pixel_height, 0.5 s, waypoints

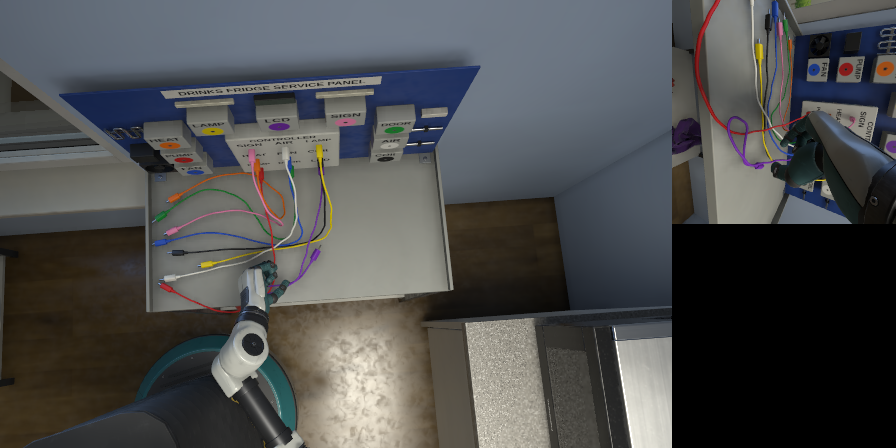R -127 1184 96, 59 71 39, -60 6 80, 15, tips 15 26 125, 15 68 125, 7 43 74, -10 40 66, -21 39 59. Base. Camera 1270, 0 98 18, 100 0 0

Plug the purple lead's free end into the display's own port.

R285275081510500495489t501506499i501496499m500500500r500500499l501500500 B500500500
